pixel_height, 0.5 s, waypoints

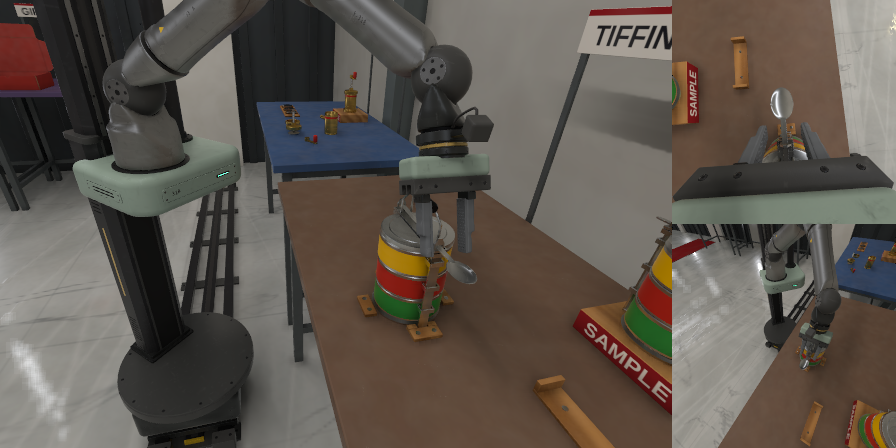R 160 256 411, 9 92 -39, -97 0 -24, 47. Base. Camera 428, 2 48 87, 100 -4 0

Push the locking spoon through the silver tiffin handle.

R460264167500500499500 B500500500
